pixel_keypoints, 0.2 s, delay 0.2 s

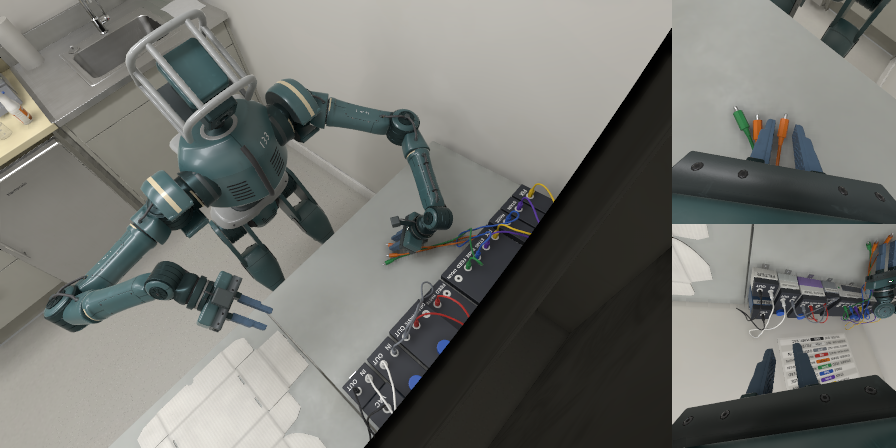R -153 198 776, 88 41 24, 26 -84 48, 25. L 184 59 1151, -42 35 84, 27 -83 48, 25. Base. Camera 1039, -19 -53 -82

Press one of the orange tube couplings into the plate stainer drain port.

R373607500 L580510509559520508556538508
